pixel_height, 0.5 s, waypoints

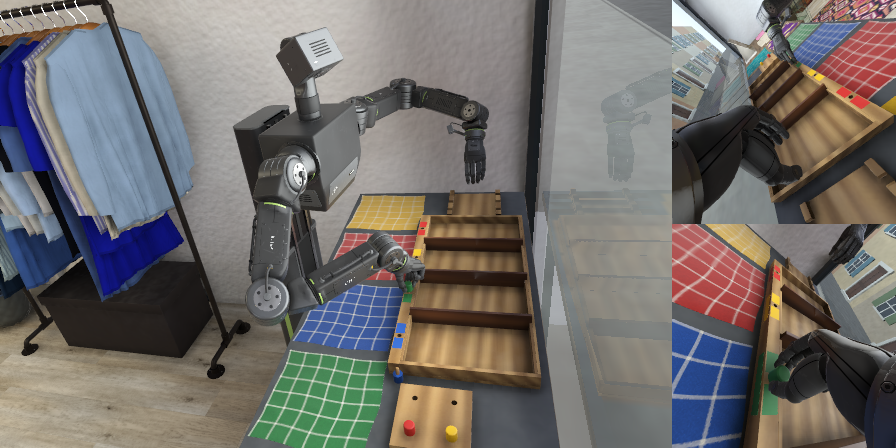R 75 786 1001, 0 100 0, 65 0 76, 16, tips 13 24 104, 20 53 105, 5 53 104, -9 36 48, -18 35 44. L 331 673 1369, 0 100 0, 27 0 96, 39, tips 12 -14 104, 18 -65 105, 3 -65 105, -10 -66 102, -23 -67 92. Base. Camera 844, -7 49 87, 99 15 0

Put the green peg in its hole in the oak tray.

R407287050500501500485t500506498i499496499m500497499r500499501l500499501 L469176172500500500499t500500500i500500500m500500500r500501500l500500500 B500500500
